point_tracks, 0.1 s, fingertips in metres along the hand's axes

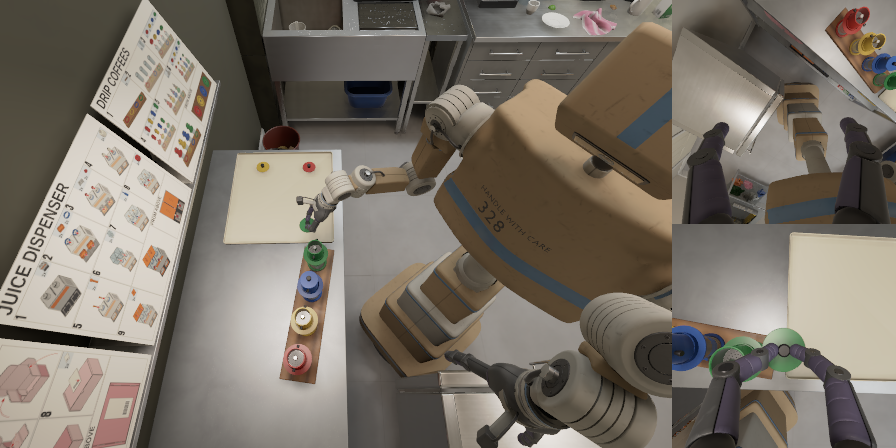R -92 -6 1060, -44 42 80, -1 -89 46, 11, tips 0 -14 146, 0 14 147. L 240 274 506, 0 46 89, -62 -69 37, 126, tips 0 75 146, 0 -74 147. Base. Camera 1134, 0 -46 -89
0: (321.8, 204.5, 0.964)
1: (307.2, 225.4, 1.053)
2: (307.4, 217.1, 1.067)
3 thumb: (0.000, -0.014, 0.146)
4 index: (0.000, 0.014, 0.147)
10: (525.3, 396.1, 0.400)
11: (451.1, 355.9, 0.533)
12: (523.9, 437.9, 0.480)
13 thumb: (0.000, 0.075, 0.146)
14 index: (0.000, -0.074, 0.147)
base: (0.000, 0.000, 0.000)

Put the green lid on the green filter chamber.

0: (325.3, 212.4, 0.928)
1: (310.5, 232.9, 1.018)
2: (310.2, 227.3, 1.027)
3 thumb: (0.000, -0.008, 0.144)
4 index: (0.000, 0.004, 0.144)
10: (525.4, 396.4, 0.400)
11: (451.0, 356.0, 0.533)
12: (523.8, 438.0, 0.480)
